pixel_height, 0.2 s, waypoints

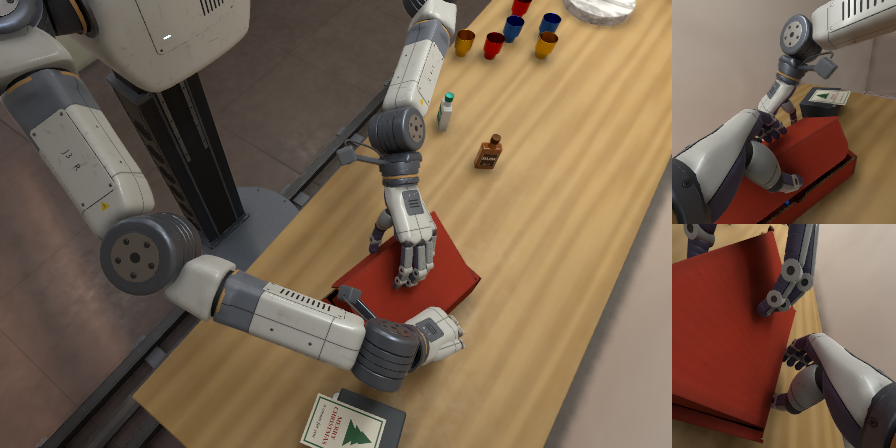R 147 754 208, 5 100 -3, 81 -2 59, 52, tips 15 13 125, 21 80 125, 4 80 125, -12 81 121, -28 83 110. L 89 683 322, -24 90 -36, -47 21 85, 69, tips 15 -4 125, 21 -88 125, 4 -88 125, -13 -89 122, -27 -89 109. Base. Camera 823, 0 86 51, 100 0 0

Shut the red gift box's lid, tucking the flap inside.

R419341067500500500501t503500500i501499500m500500500r500500500 L388267134503501502484t500492500i500500500m500500500r500500500l500500500 B500500500
